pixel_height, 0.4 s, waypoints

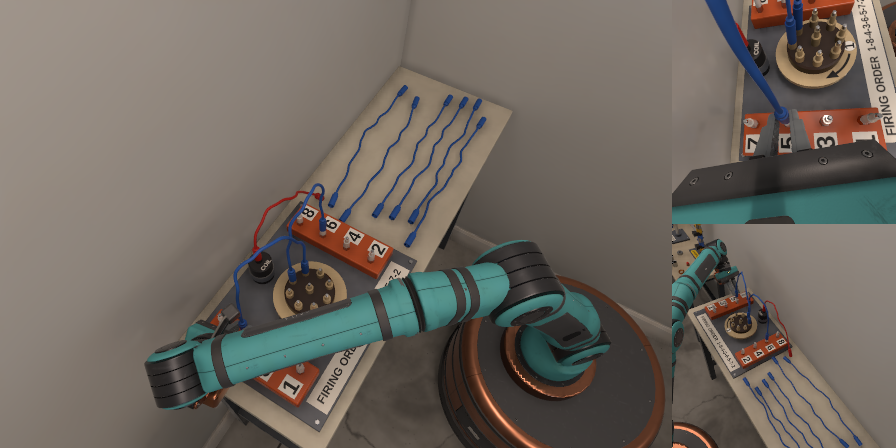R -170 898 323, 24 77 59, 93 -1 -37, 16. Camera 1014, 2 84 54, 100 -2 0

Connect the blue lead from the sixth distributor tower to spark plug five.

R241330107500500500484
